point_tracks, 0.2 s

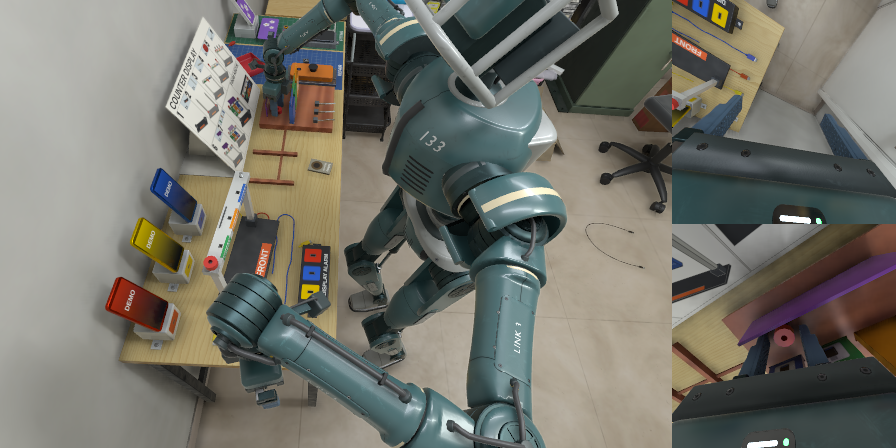R -201 -399 1303, -7 54 84, 29 -79 54, 42. L -105 204 569, -5 55 84, 23 82 -52, 110. Base. Camera 906, 6 -54 -84
0: (274.5, 77.1, 1.202)
1: (273.3, 112.9, 1.286)
2: (280.1, 101.6, 1.320)
10: (255.1, 334.3, 0.468)
11: (271.5, 404.6, 0.535)
12: (259.6, 317.4, 0.603)
base: (0.000, 0.000, 0.000)

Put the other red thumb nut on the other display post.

0: (274.5, 77.1, 1.203)
1: (275.5, 109.2, 1.297)
2: (277.9, 105.2, 1.309)
